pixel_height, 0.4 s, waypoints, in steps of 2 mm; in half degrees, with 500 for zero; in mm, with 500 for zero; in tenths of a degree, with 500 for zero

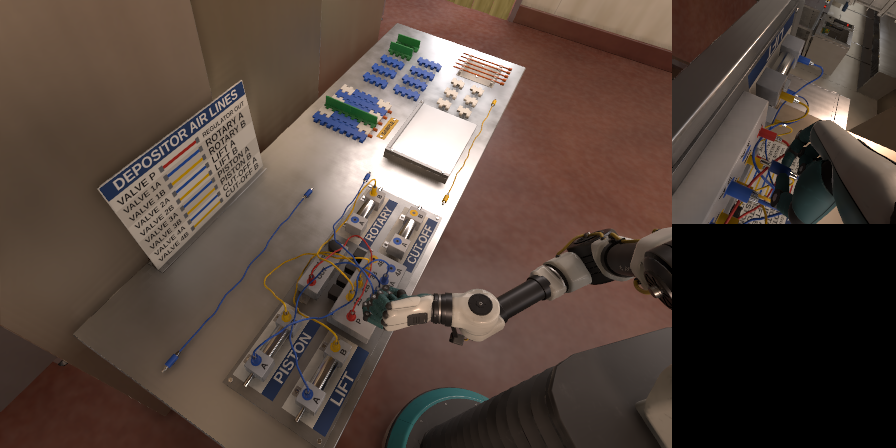R 125 745 350, -63 32 70, -75 -2 -66, 2, tips 18 34 106, 19 57 108, 7 45 63, -10 43 56, -22 42 51. Base. Camera 1688, 6 81 58, 100 -7 0

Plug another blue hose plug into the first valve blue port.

R369294471500500500498t501504498i500497498m500500500r500500500l501499501 B500500500
